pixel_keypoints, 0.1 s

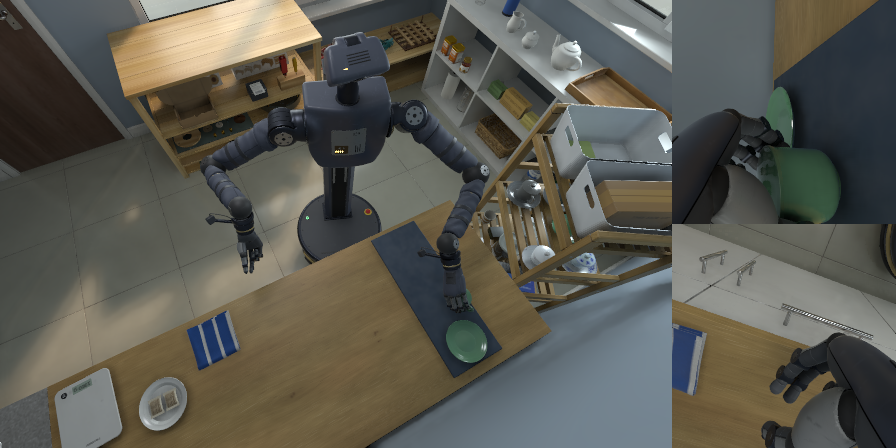R -305 156 1097, 11 99 -13, -5 14 99, 24, tips 15 27 124, 24 66 125, 6 66 126, -10 40 66, -22 39 59. L 440 268 1153, 55 60 58, 34 -80 50, 65, tips 16 -7 125, 21 -86 125, 4 -88 125, -12 -86 122, -28 -84 109. Base. Camera 1201, 1 -45 -89

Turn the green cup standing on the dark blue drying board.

R409515500409566495412566505t500500500i500500500m500501500r500500499l500500500 L610579504622596496617621504t500478498i500512499m500508499r501503500 B500500500
